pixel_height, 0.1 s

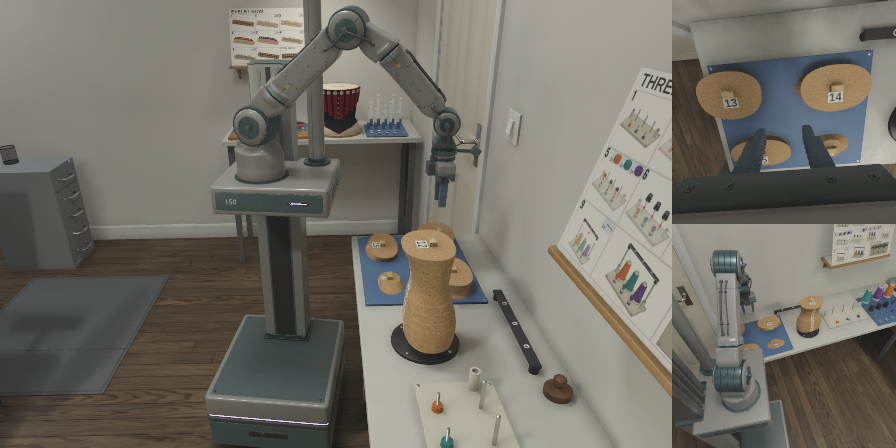R 290 536 1311, 0 100 0, 1 0 -100, 44. Base. Camera 740, -1 42 91, 100 2 0

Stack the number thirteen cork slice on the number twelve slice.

R439204168500500500500 B500500500
